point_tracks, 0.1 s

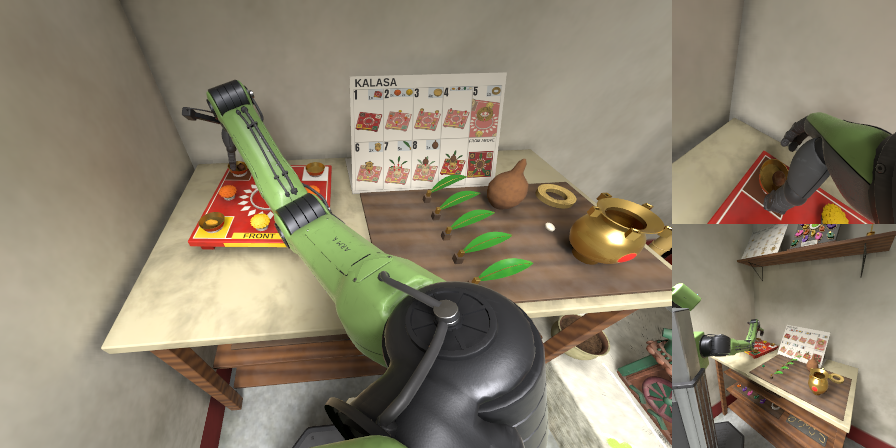R -277 -187 721, -21 67 71, -13 -74 66, 73, tips 15 3 124, 23 90 125, 6 91 125, -10 40 66. Base. Head -50 45. Camera 1231, 0 -71 -71
0: (231.0, 112.6, 0.635)
1: (232.2, 165.0, 0.690)
2: (236.2, 145.8, 0.751)
3: (0.015, 0.003, 0.124)
4: (0.023, 0.090, 0.125)
5: (0.006, 0.091, 0.125)
6: (-0.010, 0.040, 0.066)
base: (0.000, 0.000, 0.000)
head: (-0.872, 0.784)

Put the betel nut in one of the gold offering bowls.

0: (232.3, 117.1, 0.644)
1: (233.2, 168.5, 0.698)
2: (237.1, 149.4, 0.760)
5: (0.006, 0.090, 0.125)
